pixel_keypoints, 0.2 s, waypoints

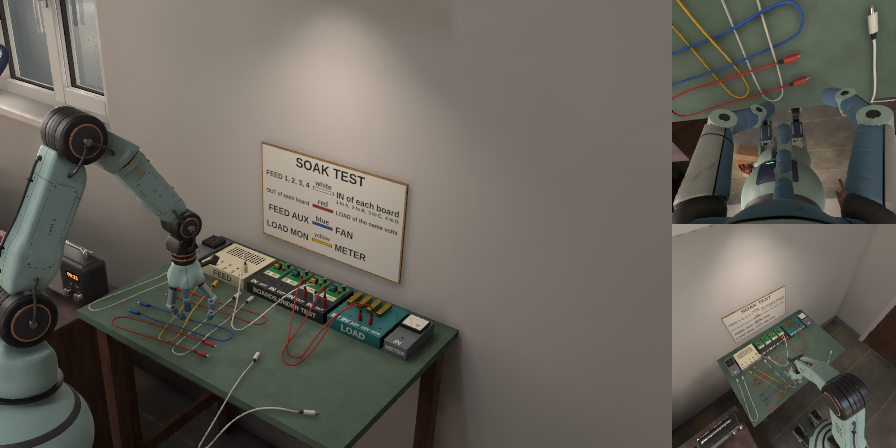R -370 220 1781, -2 89 45, 29 44 -85, 47, tips 0 -21 147, 47 27 147, -16 9 146. Base. Camera 1131, 3 -89 -45

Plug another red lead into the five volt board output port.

R349591512353639513352664509t500500500i500500500m501500500 B501500500
